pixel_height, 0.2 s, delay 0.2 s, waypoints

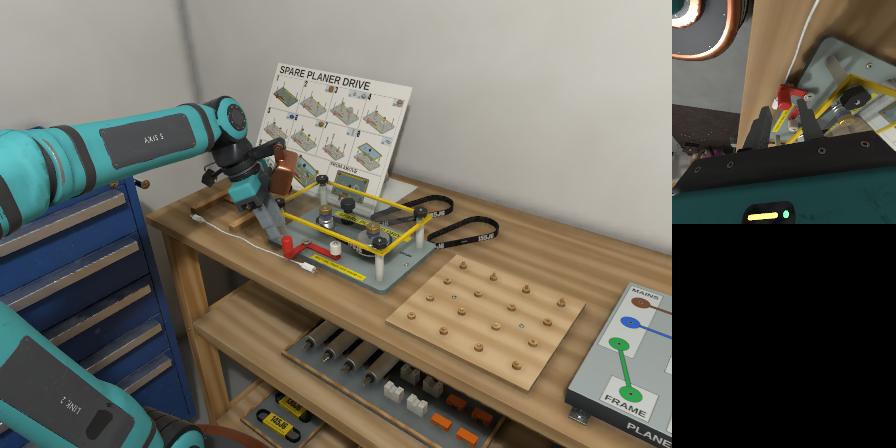R -141 527 882, 37 93 -5, 12 0 99, 36. Camera 612, -2 51 86, 100 5 0

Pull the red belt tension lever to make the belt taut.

R282239054500500500500
